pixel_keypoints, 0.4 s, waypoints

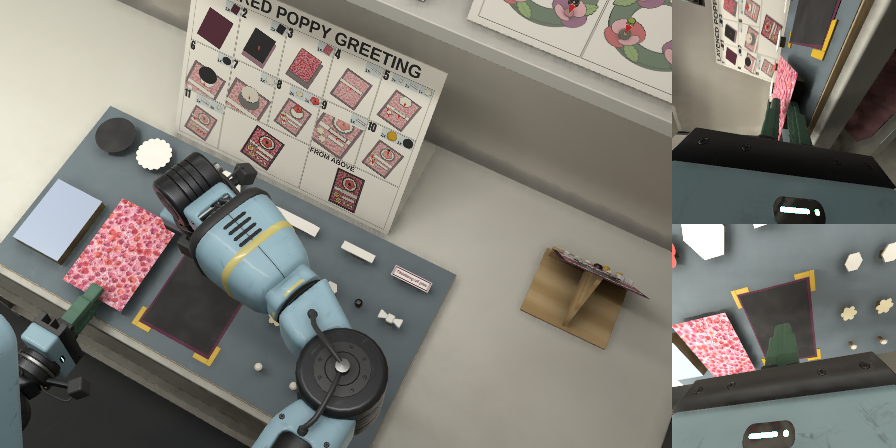R -180 43 1093, 0 42 91, 88 43 -20, 0. L -372 111 1132, 48 -73 49, -7 53 85, 12. Base. Camera 1107, 0 -42 -91

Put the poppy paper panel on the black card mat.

R367492500373536501386547500 L208699500263611498258599502 B500500500
